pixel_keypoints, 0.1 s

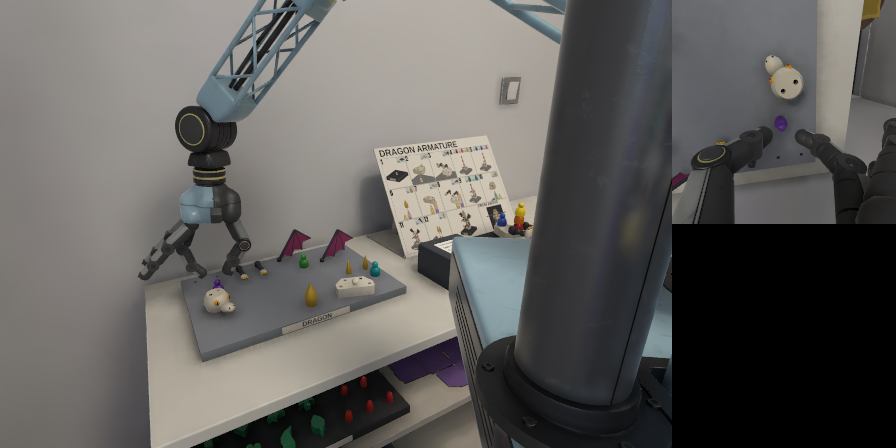R -252 88 760, -5 95 30, -94 6 -34, 29, tips 0 -27 176, 30 124 157, 0 25 178, -30 124 157. Camera 409, -4 -94 -34

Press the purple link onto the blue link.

R375479500393560502364564499i500499501m500500500r500500500
